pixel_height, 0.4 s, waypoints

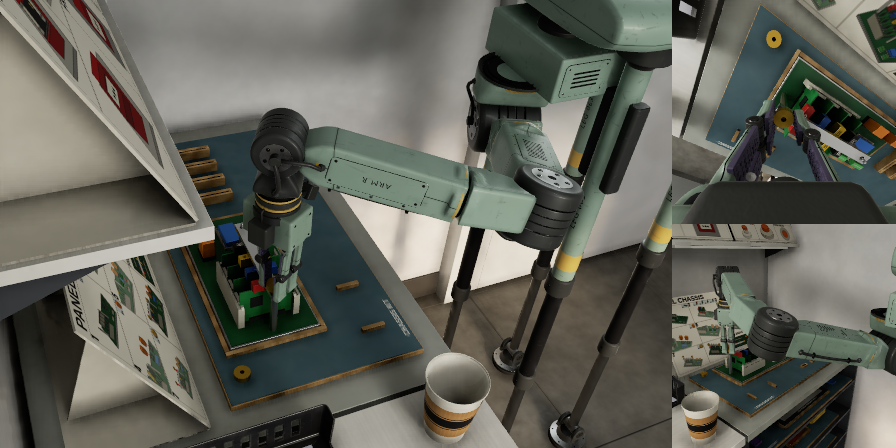R -27 801 815, 0 100 0, -83 0 56, 23. Base. Camera 932, 5 64 76, 100 -8 0

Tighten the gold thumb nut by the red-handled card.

R274279131500499500515 B500500500
